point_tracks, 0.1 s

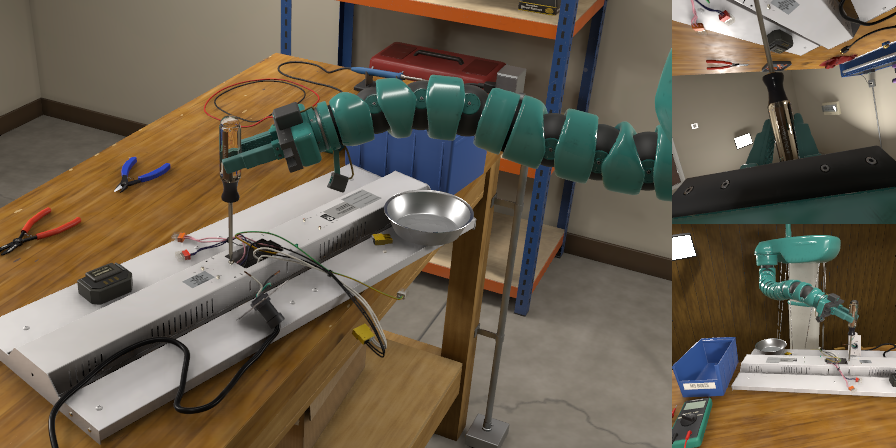R -147 -92 1347, -95 32 1, 16 49 -86, 25. Camera 808, 3 -87 -49
0: (311.2, 130.5, 1.346)
1: (229.5, 150.8, 1.367)
2: (231.6, 164.8, 1.328)

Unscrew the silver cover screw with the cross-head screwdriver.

0: (313.4, 131.7, 1.358)
1: (232.9, 158.4, 1.358)
2: (235.4, 165.0, 1.341)
